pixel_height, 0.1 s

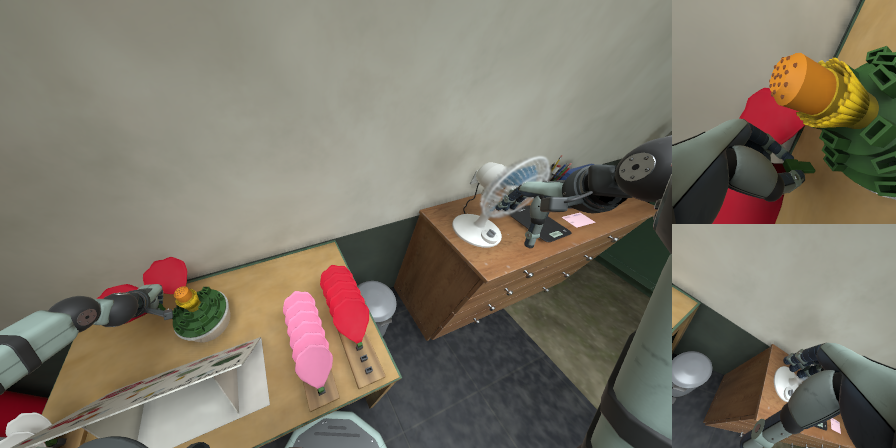R 346 304 308, 0 100 0, 3 0 100, 81, tips 13 -10 103, 18 89 104, 3 90 105, -11 90 102. L -532 652 302, -24 97 -6, 24 0 -97, 4, tips 13 -28 104, 13 -52 105, 6 -38 53, -8 -36 47. Base. Camera 825, 0 71 71, 100 0 0

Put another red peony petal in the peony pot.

R514222521500500500500 L159305174500500500496t501489496i502513496m500500500r500500500 B500500500
